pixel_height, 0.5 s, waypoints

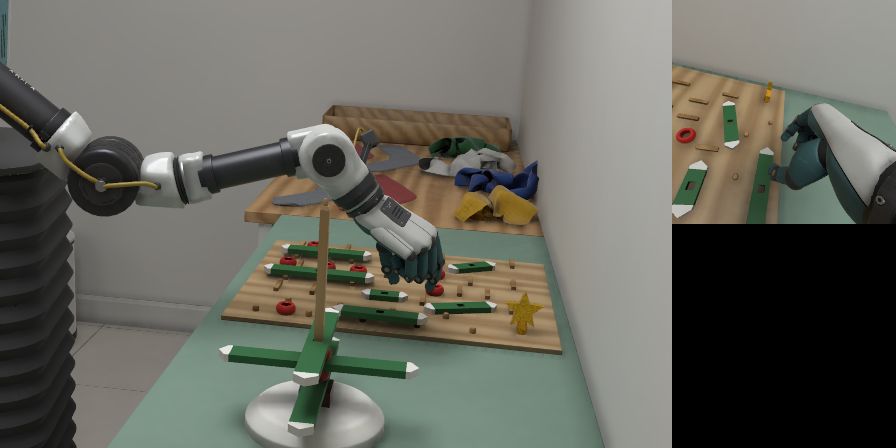R 130 428 1260, 14 94 31, 92 0 -40, 23, tips 15 20 124, 15 73 126, 7 43 75, -10 40 66, -22 39 59. Base. Camera 513, 1 27 96, 100 -5 0

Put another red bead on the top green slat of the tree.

R411280081500501500499t500500500i500500500m500500500r500500500 B500501500
